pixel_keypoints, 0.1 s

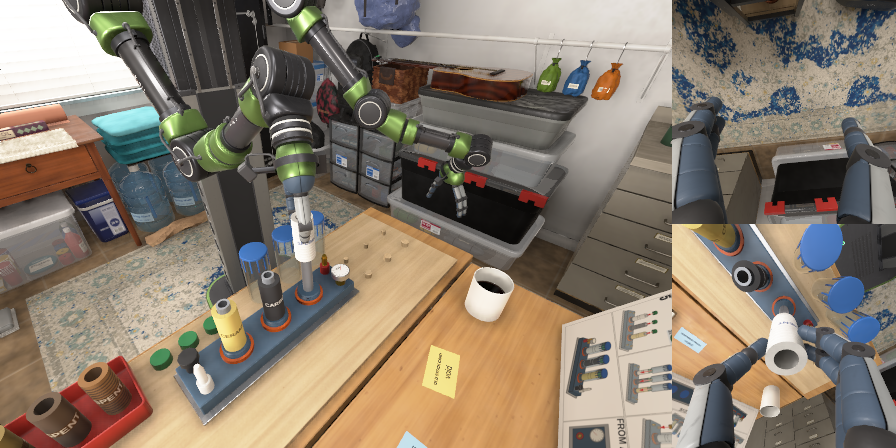R -58 5 534, 2 80 60, -23 -58 78, 30, tips 0 -24 145, 12 23 146, -12 24 147. L 393 -76 1108, 0 81 59, -55 -49 68, 126, tips 0 75 145, 12 -74 147, -12 -74 147. Base. Camera 1383, -1 -81 -59

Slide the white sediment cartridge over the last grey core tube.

R461440547469536553466517529t500509497i500493498m500491497 L614422500 B500500500
